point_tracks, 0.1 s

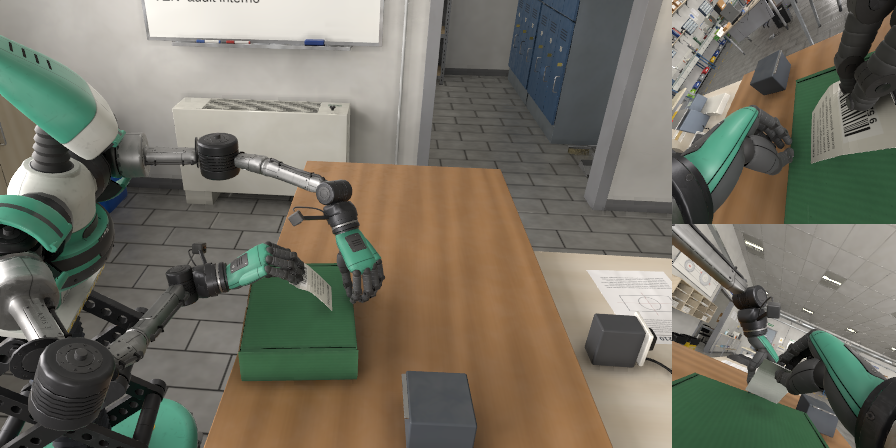R -81 92 1111, 83 30 46, 52 -72 -46, 0, tips 16 41 123, 21 54 125, 4 55 125, -12 50 121, -27 52 109. L 36 151 1170, 0 87 49, -50 -42 75, 5, tips 16 -38 123, 21 -57 124, 4 -59 124, -12 -61 121, -28 -63 109. Base. Camera 1597, 1 -87 -49
0: (240.4, 252.3, 1.055)
1: (292.4, 272.1, 1.115)
2: (297.2, 265.4, 1.106)
3: (0.016, 0.041, 0.123)
4: (0.021, 0.054, 0.125)
5: (0.004, 0.055, 0.125)
6: (-0.012, 0.050, 0.121)
7: (-0.027, 0.052, 0.109)
10: (353.0, 245.8, 1.111)
11: (349.1, 290.9, 1.179)
12: (355.3, 297.0, 1.160)
13: (0.016, -0.038, 0.123)
14: (0.021, -0.057, 0.124)
15: (0.004, -0.059, 0.124)
16: (-0.012, -0.061, 0.121)
17: (-0.028, -0.063, 0.109)
base: (0.000, 0.000, 0.000)

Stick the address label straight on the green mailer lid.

0: (245.0, 249.4, 1.058)
1: (296.0, 270.3, 1.119)
2: (301.1, 263.5, 1.109)
3: (0.016, 0.044, 0.123)
4: (0.021, 0.053, 0.124)
5: (0.004, 0.054, 0.125)
6: (-0.012, 0.051, 0.121)
10: (356.8, 246.7, 1.113)
11: (353.3, 292.3, 1.179)
12: (358.5, 297.2, 1.164)
13: (0.016, -0.044, 0.121)
14: (0.021, -0.055, 0.123)
15: (0.004, -0.057, 0.124)
